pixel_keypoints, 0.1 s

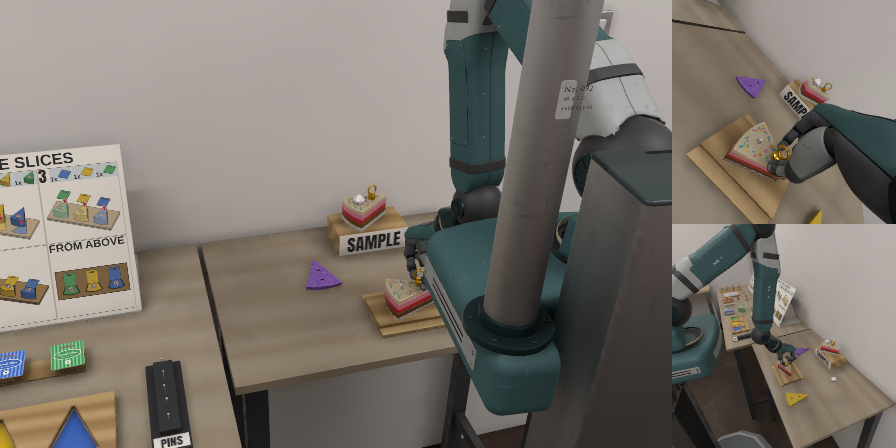R 148 96 1235, -2 86 51, -42 -47 77, 9, tips 15 30 124, 15 64 125, 6 43 74. Base. Camera 785, 2 -86 -51

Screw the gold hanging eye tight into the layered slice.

R587492500585583502578574498t500505500i500495500m500500500 B500500500
